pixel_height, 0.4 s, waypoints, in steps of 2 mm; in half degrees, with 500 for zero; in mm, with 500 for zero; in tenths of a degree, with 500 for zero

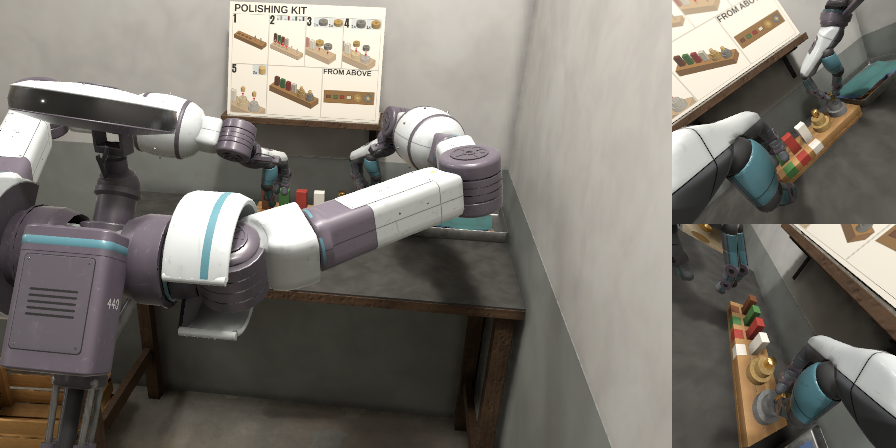R 104 662 1638, 9 99 10, -66 -1 75, 9, tips 21 43 153, 31 68 154, 6 75 154. L -140 643 1543, 8 98 20, -36 21 -91, 38, tips 22 -29 153, 29 -87 155, 5 -87 154. Base. Camera 1582, 1 43 91, 100 -3 0

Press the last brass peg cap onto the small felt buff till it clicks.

R366191458500500500491t504527490i498484493m500488495 L276194469500500500499t501500500i500500500m500499500 B500500500
